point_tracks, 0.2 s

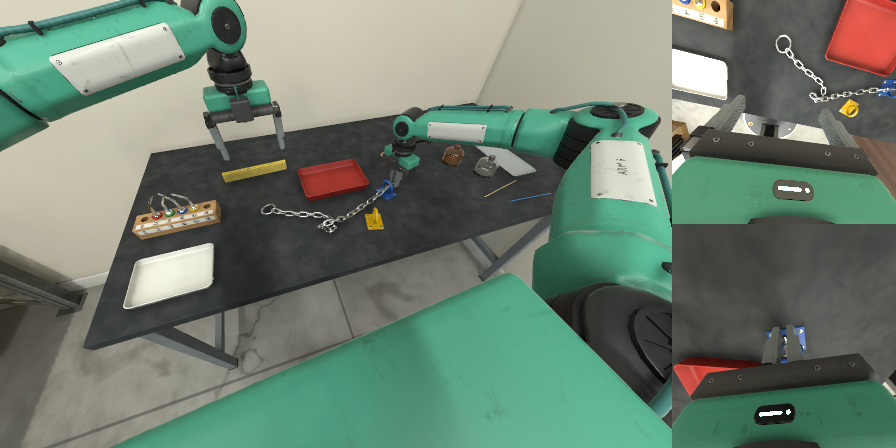R 204 -147 785, 0 64 77, 56 64 -53, 9. L -181 -168 494, 0 64 77, 93 -28 23, 110. Camera 551, 0 -63 -77
0: (401.1, 150.9, 0.692)
1: (390.5, 179.0, 0.792)
2: (396.2, 183.4, 0.777)
10: (234.2, 86.5, 0.401)
11: (282.1, 140.9, 0.509)
12: (222.1, 152.9, 0.478)

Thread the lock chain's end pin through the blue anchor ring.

0: (410.3, 143.6, 0.694)
1: (399.4, 173.2, 0.792)
2: (403.5, 176.2, 0.781)
10: (234.2, 86.5, 0.401)
11: (282.2, 140.9, 0.509)
12: (222.2, 152.9, 0.478)
